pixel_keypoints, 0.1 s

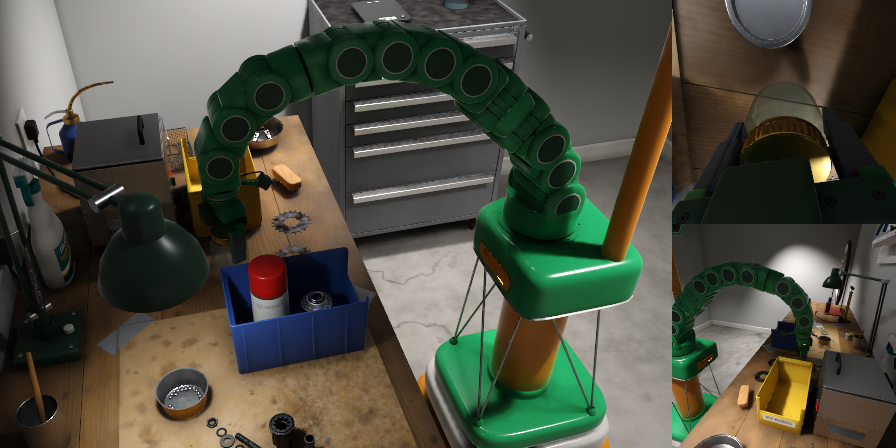R -218 44 1333, 1 79 61, -59 -49 64, 75. Camera 898, -1 -79 -61

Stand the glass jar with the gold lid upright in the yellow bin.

R383429481400520483381488481
